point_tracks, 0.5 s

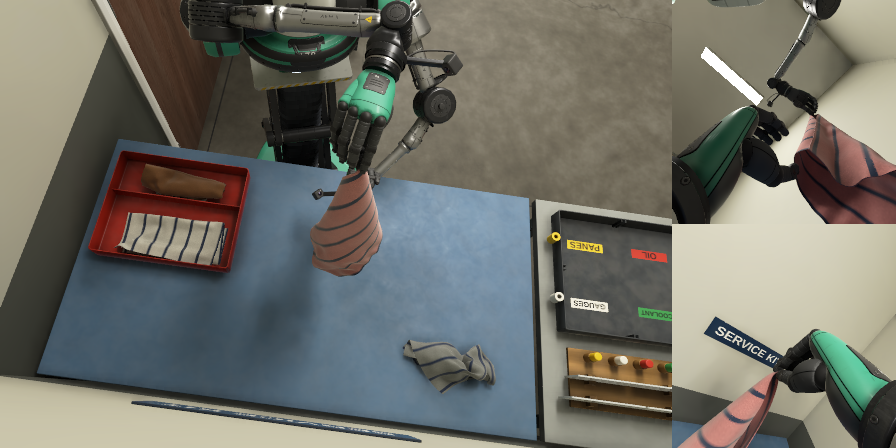R 39 -97 711, -26 85 45, -20 41 -89, 0, tips 14 46 124, 22 52 126, 4 49 125, -13 47 122, -27 49 109. L 51 -63 1050, 7 53 -84, -4 85 53, 45, tips 15 -17 124, 21 -77 126, 4 -77 125, -13 -77 121, -28 -80 110. Base. Camera 2083, 7 -36 -93
0: (383.4, 85.8, 0.657)
1: (360.6, 159.6, 0.720)
2: (358.7, 163.3, 0.702)
3: (0.014, 0.046, 0.124)
4: (0.022, 0.052, 0.126)
5: (0.004, 0.049, 0.125)
6: (-0.013, 0.047, 0.122)
7: (-0.027, 0.049, 0.109)
10: (352.0, 172.9, 1.151)
11: (356.1, 207.9, 1.067)
12: (357.9, 183.2, 1.032)
13: (0.015, -0.017, 0.124)
14: (0.021, -0.077, 0.126)
15: (0.004, -0.077, 0.125)
16: (-0.013, -0.077, 0.121)
17: (-0.028, -0.080, 0.110)
base: (0.000, 0.000, 0.000)

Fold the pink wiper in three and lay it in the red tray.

0: (383.4, 85.7, 0.657)
1: (360.6, 159.6, 0.720)
2: (358.7, 163.3, 0.702)
3: (0.017, 0.064, 0.116)
4: (0.020, 0.039, 0.121)
5: (0.005, 0.044, 0.123)
10: (350.1, 177.1, 1.135)
11: (355.7, 212.9, 1.051)
12: (357.0, 188.0, 1.016)
17: (-0.028, -0.080, 0.109)
